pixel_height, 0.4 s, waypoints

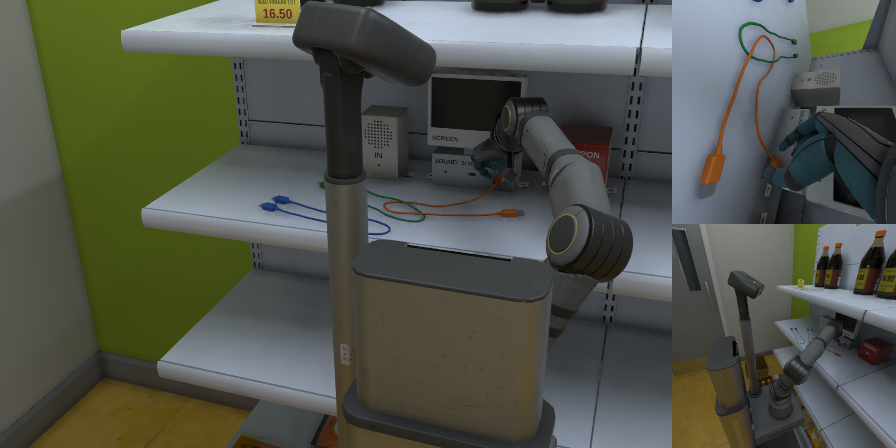R 283 530 1333, 39 82 42, -72 -1 69, 17, tips 12 19 104, 13 60 106, 5 37 62. Base. Camera 593, -2 42 91, 100 4 0

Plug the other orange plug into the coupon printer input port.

R502180065489551516499t500500500i500500499m500500500 B501500500
